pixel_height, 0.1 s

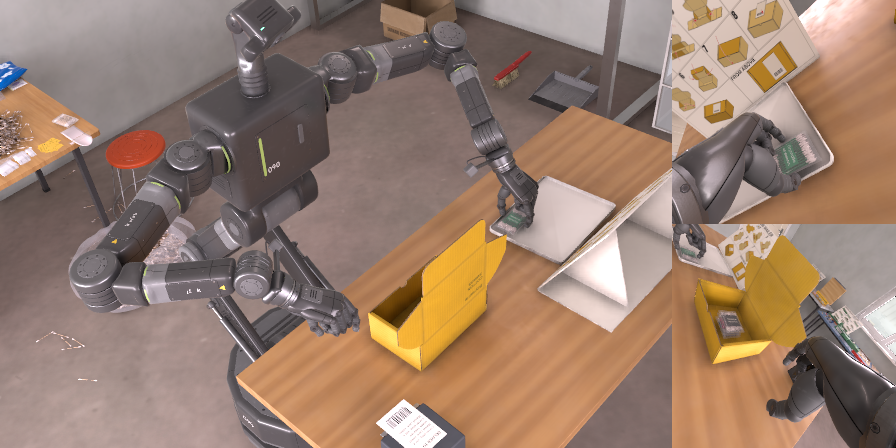R -135 1211 1042, 18 98 -2, 98 -18 -9, 39, tips 15 9 124, 15 84 125, 6 44 74, -10 40 66, -22 39 59. L 297 1357 1489, -5 100 5, -74 -7 67, 35, tips 15 -12 124, 15 -82 126, 6 -44 72, -9 -41 65, -22 -39 58. Base. Camera 1381, -8 66 74, 99 11 0

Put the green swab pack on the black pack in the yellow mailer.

R336328169500500500499t500500500i500500500m500500500r500500500l500500499 L514216023500500500484t500494500i500507500m500500500r499500499l500500499 B500500500
